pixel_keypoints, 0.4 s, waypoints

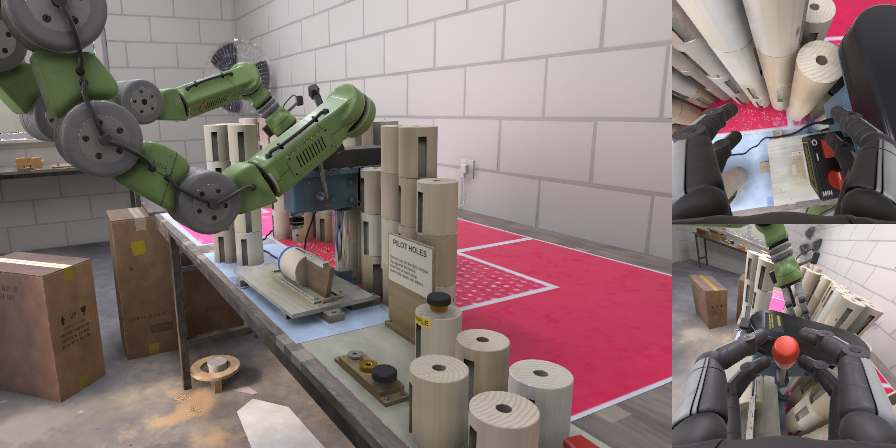R -48 -187 1186, -28 5 96, 86 -42 28, 34, tips 18 -25 146, 18 25 146, -18 24 146, -18 -25 147. L -78 -192 1462, 61 70 37, 33 20 -92, 104, tips 18 60 146, 18 -60 147, -18 -60 146, -18 60 147. Base. Camera 466, -2 -98 -22

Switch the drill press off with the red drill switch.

R502364455476388460496376459t500500500i500500500m500501500r500500499 L442351502478404499465398504i500499500m500499501r500500500 B500500500
